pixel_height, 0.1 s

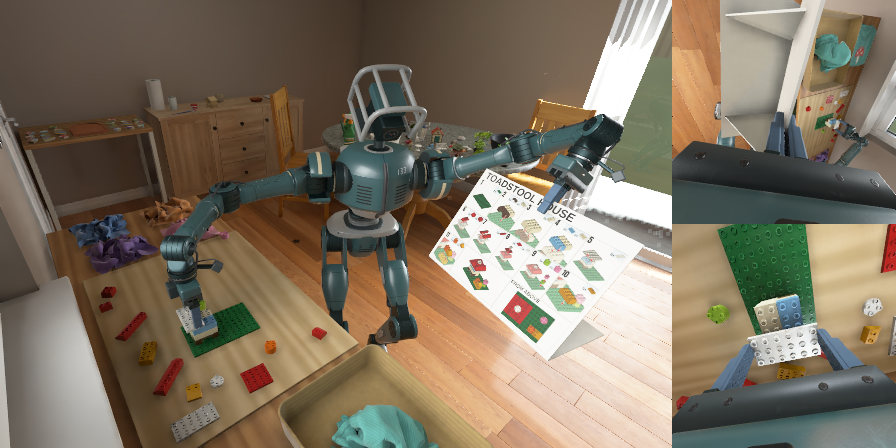R -364 720 746, 0 100 0, 59 0 -81, 89. L 517 399 790, -46 87 -20, -79 -50 -36, 3. Base. Camera 828, 2 50 87, 100 -3 0

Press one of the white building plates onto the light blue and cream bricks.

R191312105500500500489 L544207431500500501497
